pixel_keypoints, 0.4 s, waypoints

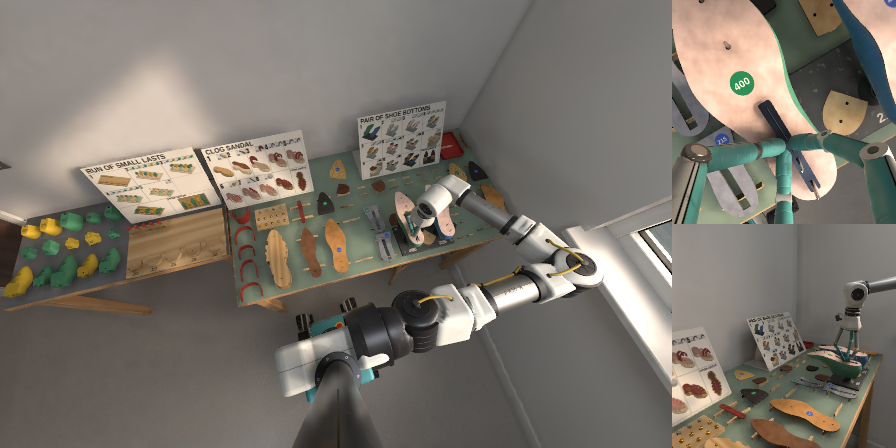R 319 20 1045, 7 31 95, 70 66 -27, 3, tips 0 -5 199, 11 6 199, -6 3 199. Base. Camera 1879, -1 -41 -91

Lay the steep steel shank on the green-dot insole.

R582492500572501502578510498t500490500i502501500m493504500 B500500500
